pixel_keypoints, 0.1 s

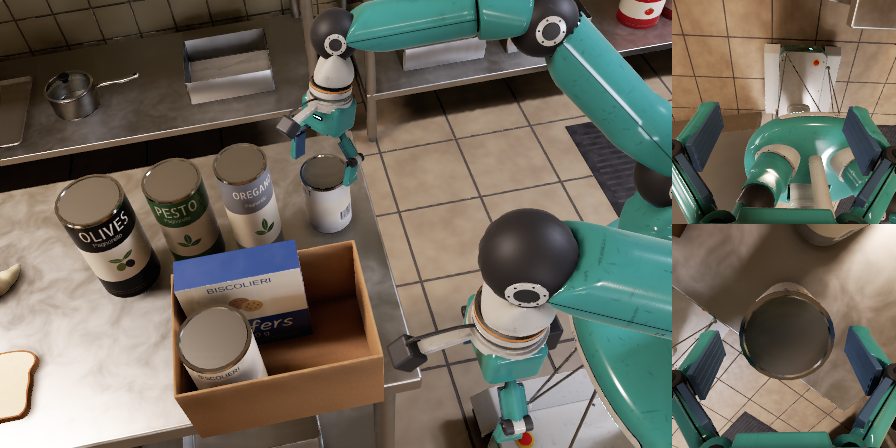R -21 -90 1040, -9 76 65, -79 -45 42, 96. L 158 166 655, 7 61 79, -18 -77 61, 96. Camera 1796, -7 -61 -79

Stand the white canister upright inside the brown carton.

R494339522515454522461410520 L667655500
